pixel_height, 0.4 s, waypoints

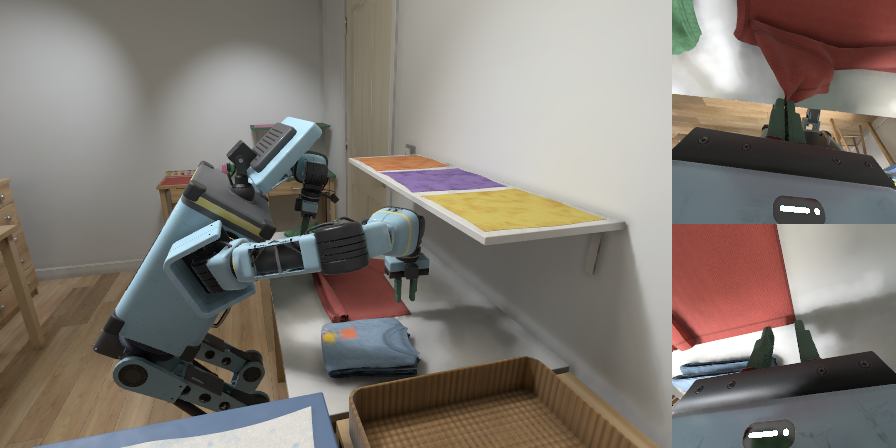R 186 544 944, 0 100 1, 98 0 19, 30. L -117 448 1212, -22 98 -2, 11 1 -99, 2. Base. Camera 598, 0 33 95, 100 1 0

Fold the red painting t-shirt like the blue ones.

R404296055 L298232150499500506501 B500500500
